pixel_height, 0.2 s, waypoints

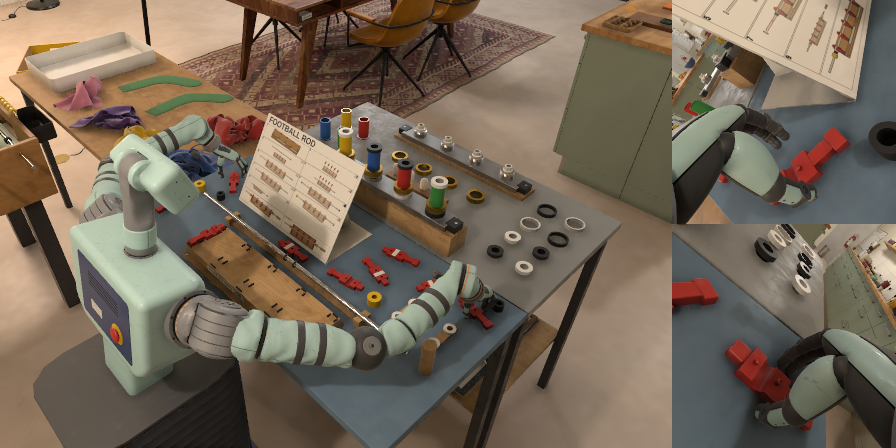R 365 1087 964, 0 100 0, 86 0 50, 47, tips 13 10 104, 18 70 106, 4 69 105. L -346 1059 1542, 0 100 0, -100 0 -8, 55, tips 13 -6 105, 18 -74 106, 3 -73 106. Base. Camera 1089, 0 64 77, 100 0 0

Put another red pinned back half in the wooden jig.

R475310002500500500490t500506500i500496500m500495500 L232178011501500500492t500496500i500503500m500505500 B500500500
